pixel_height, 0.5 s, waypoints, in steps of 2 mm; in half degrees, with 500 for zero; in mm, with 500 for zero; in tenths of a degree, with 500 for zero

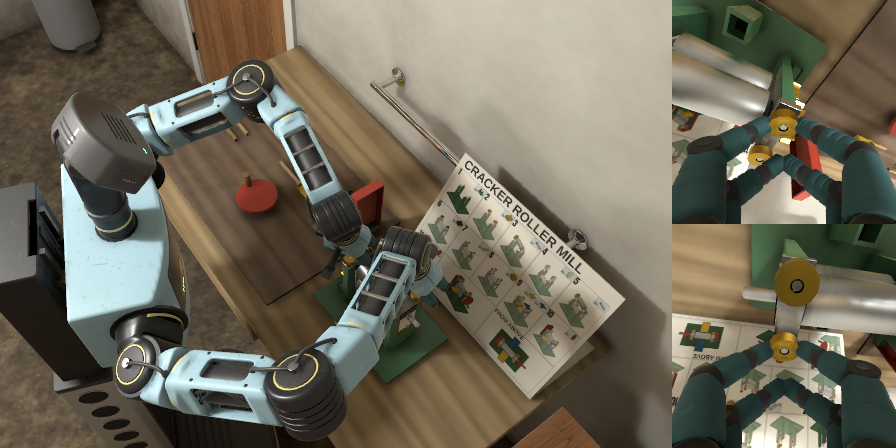R 162 1104 624, 25 94 24, -70 0 71, 18, tips 18 -16 130, 19 17 131, -19 5 126, -19 -5 126. L 30 1106 708, 15 94 31, -89 -1 45, 18, tips 19 16 130, 19 -18 131, -19 -5 126, -19 4 126. Base. Camera 2119, 0 82 57, 100 1 0

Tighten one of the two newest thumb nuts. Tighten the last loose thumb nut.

R425286507500530500486t501530483i501456468m500471477r500529477 L355250507499532500486t500470483i500545467m500529477r500471477 B500500500
